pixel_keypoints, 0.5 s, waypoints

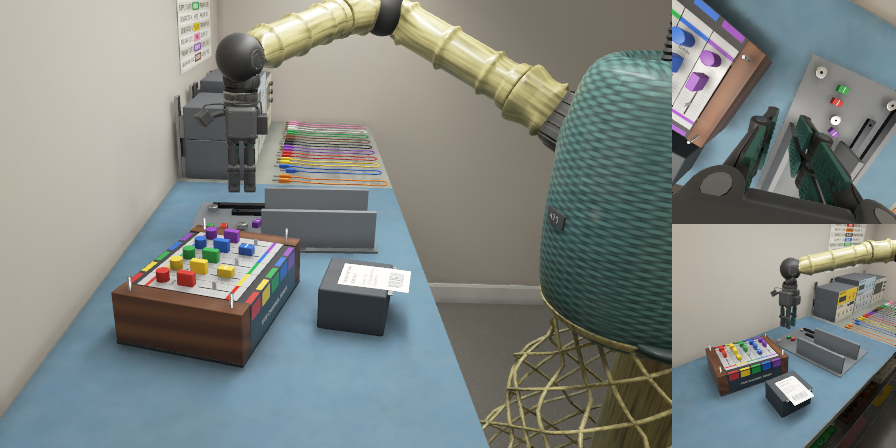R -183 -86 1107, -5 93 38, -15 -38 91, 25. Base. Camera 511, 4 -92 -38

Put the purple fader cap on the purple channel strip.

R405362603408449602404439596 B500500500
